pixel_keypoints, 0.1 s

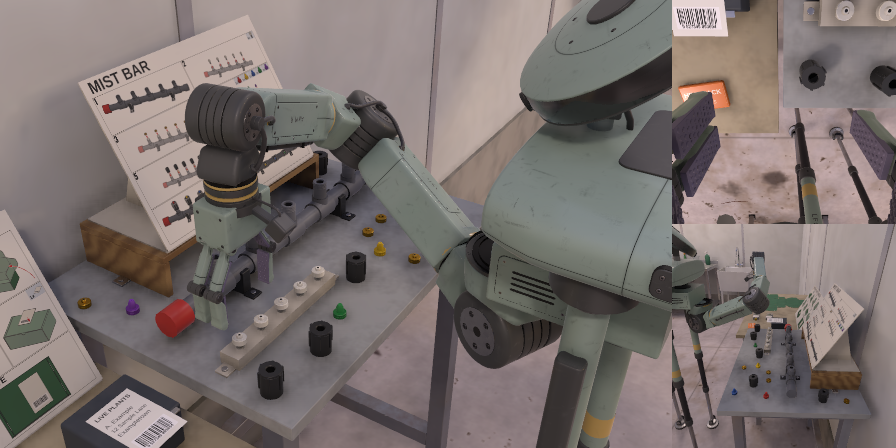R -123 90 997, 0 85 53, 55 -44 71, 95. Base. Camera 798, 0 -85 -53

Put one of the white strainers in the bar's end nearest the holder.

R397502553384638564422593536
